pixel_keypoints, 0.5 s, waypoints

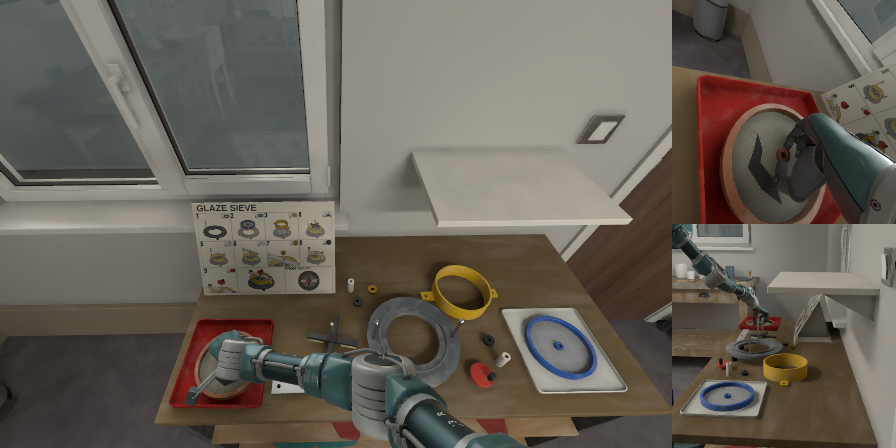R -284 376 779, 4 70 71, -73 -46 50, 10, tips 17 29 107, 18 62 107, 7 46 63, -10 43 56, -22 42 51. Base. Camera 821, 0 -71 -71

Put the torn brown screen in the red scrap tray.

R377672473398709469388691482t499487499i498516500m500498507r500499503l501497503 B500500500
